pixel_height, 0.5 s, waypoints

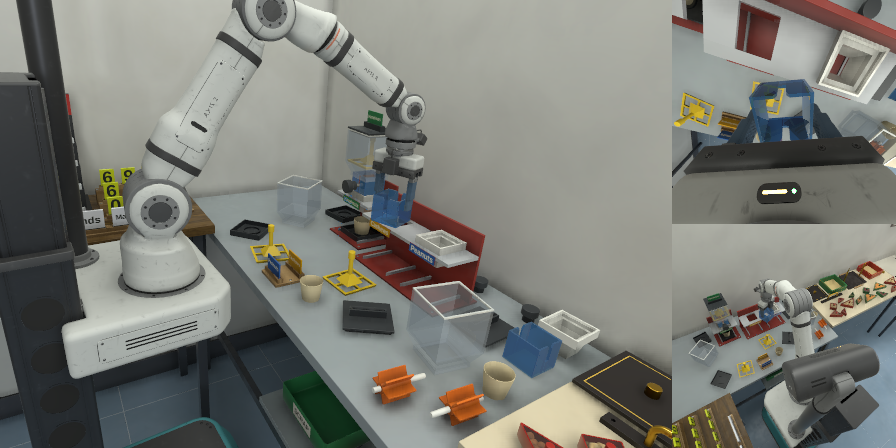R 166 357 1043, 0 100 1, 81 1 -59, 71. Base. Camera 585, 3 38 93, 100 -7 0

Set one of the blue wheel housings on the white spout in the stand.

R441207233499544499490
